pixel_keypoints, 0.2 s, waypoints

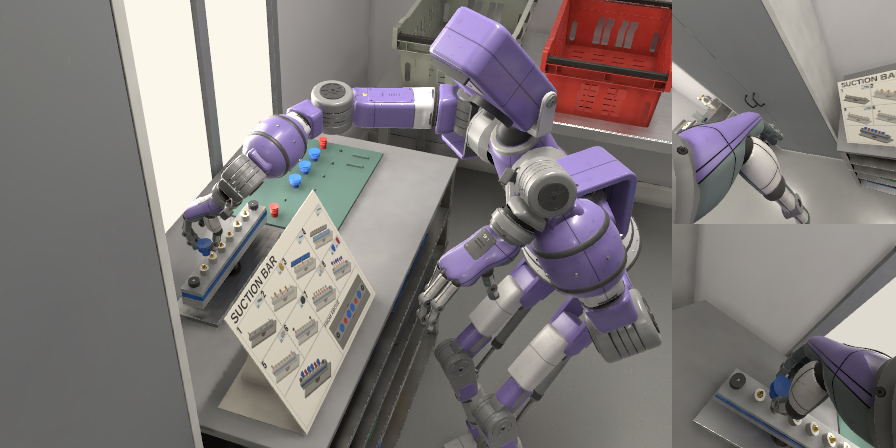R -286 44 1711, 1 78 62, -94 -21 28, 24, tips 15 28 124, 24 68 125, 6 67 125, -10 43 56. L 183 118 1162, 0 79 62, 93 -23 29, 96, tips 15 12 123, 21 -106 124, 4 -106 125, -13 -107 122. Base. Camera 2033, 0 -79 -62

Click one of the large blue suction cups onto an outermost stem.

R361476499372544501361539498t502522493i499488497m499490496r500500500 L629523500655601500586631500 B500500500
